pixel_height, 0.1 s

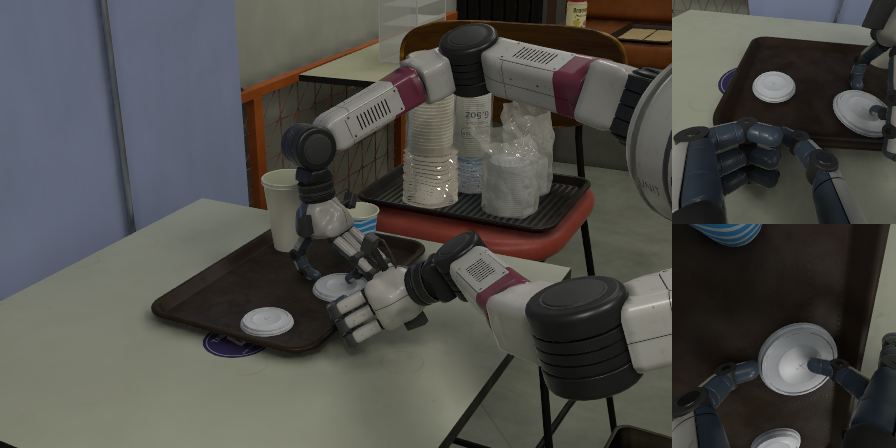R -22 638 1309, 15 99 -9, 85 -17 -50, 49, tips 0 -35 129, 23 102 129, 0 32 131, -23 102 129. L -12 616 1144, -74 53 42, 49 0 87, 0, tips 0 -1 145, 23 -11 108, 0 -11 108, -23 -11 108. Camera 648, -1 38 93, 100 3 0

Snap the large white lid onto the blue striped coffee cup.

R332284008500500499499t500501500i500501500m500501500r500501500 L338319027500500499500t500506504i500500500m500499501r500500500
